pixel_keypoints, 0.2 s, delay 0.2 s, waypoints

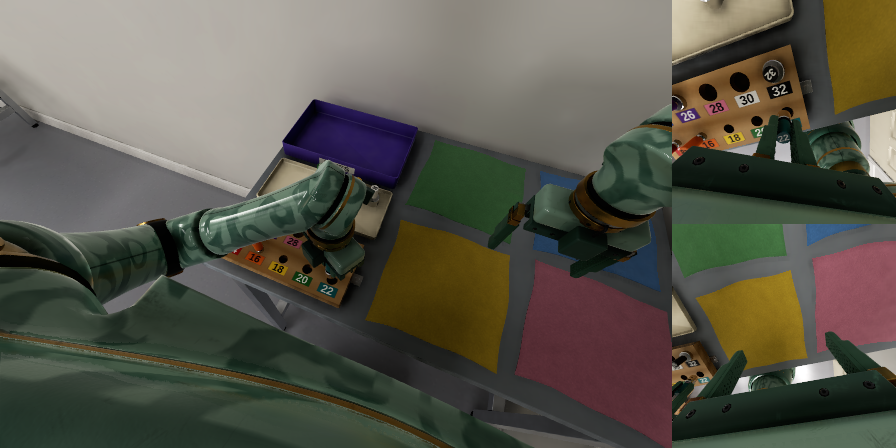R 305 46 435, 0 52 86, 92 34 -21, 110. L -9 76 530, -1 52 85, 60 68 -41, 18. Base. Camera 578, 0 -52 -86

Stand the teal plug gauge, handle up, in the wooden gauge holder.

R758478502654521501744566503 L495524517501577516491559511 B500500500
